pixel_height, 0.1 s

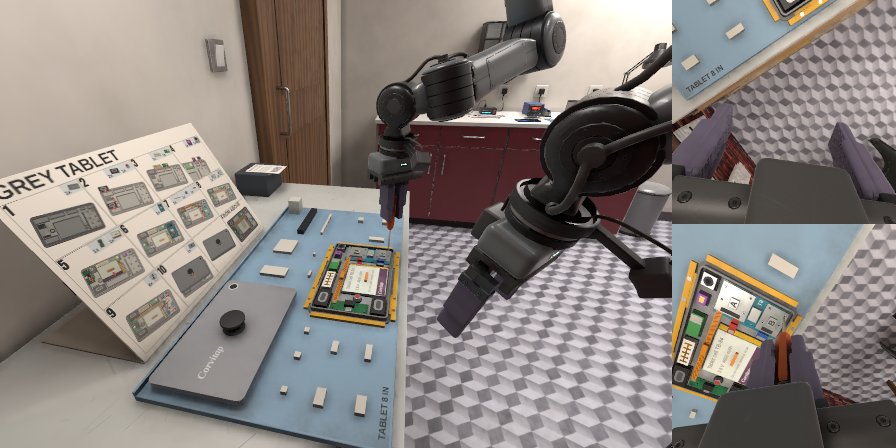R 110 280 578, 0 100 0, 89 0 45, 16. L 167 257 285, -16 96 23, 82 0 58, 94. Base. Camera 395, -1 47 88, 100 1 0

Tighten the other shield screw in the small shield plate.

R391211116500445499498 L479301138 B500500500
